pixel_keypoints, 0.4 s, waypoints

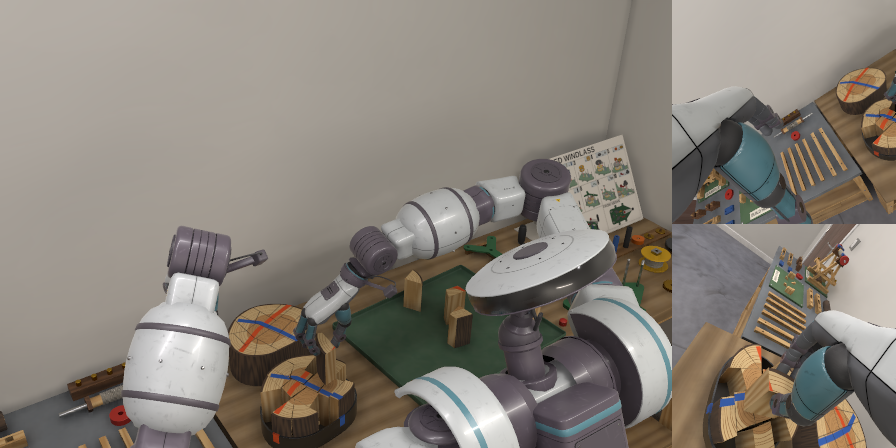R -25 272 1738, -3 82 57, -93 19 -31, 27, tips 22 35 153, 30 82 155, 5 82 154. L -244 182 1352, 1 86 51, 52 43 -74, 119, tips 21 14 152, 30 -130 154, 6 -130 154. Base. Camera 1368, -1 -86 -52

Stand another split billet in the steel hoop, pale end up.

R428661475435717475420722477t500516496i500488497m500495498 L355568500378684500347622500 B500500500
